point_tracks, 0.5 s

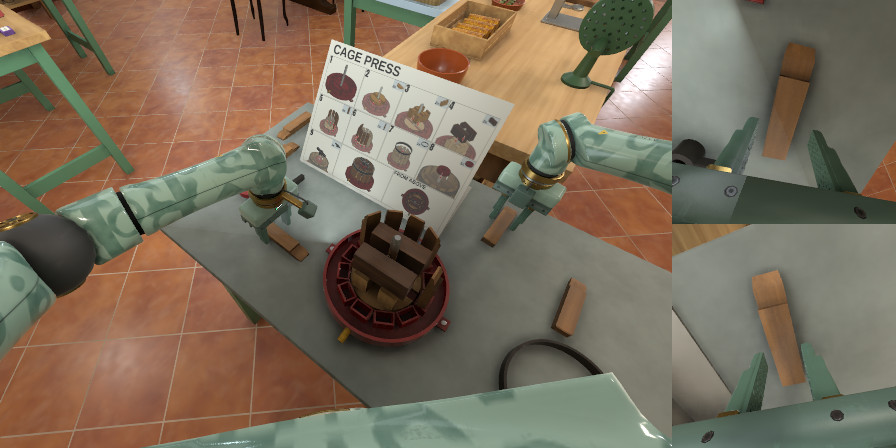R 378 -12 683, -6 63 78, 74 55 -39, 37. L -132 10 667, -6 53 85, -64 63 -44, 54. Base. Camera 592, 0 -58 -82
0: (534.0, 177.9, 0.590)
1: (491.7, 210.8, 0.694)
2: (516.2, 224.7, 0.672)
10: (267.8, 194.3, 0.566)
11: (262.0, 238.7, 0.651)
12: (286.5, 217.1, 0.684)
base: (0.000, 0.000, 0.000)

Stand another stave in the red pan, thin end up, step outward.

0: (527.9, 187.1, 0.606)
1: (484.1, 215.8, 0.713)
2: (514.6, 233.5, 0.685)
